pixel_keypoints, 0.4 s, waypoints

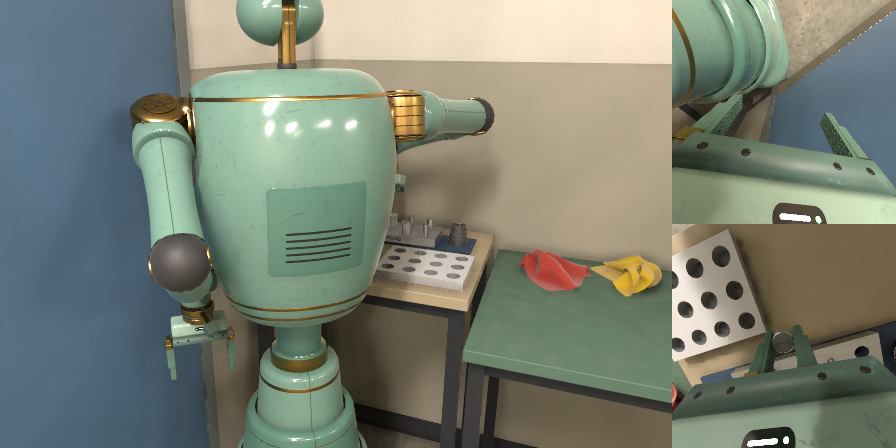R 128 -27 1633, -13 99 4, -88 -14 45, 25. L -286 309 1208, 0 95 31, -95 10 -29, 110. Base. Camera 1448, 0 -95 -31

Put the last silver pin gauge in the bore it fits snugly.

R524418559522477563516476556 L363638500
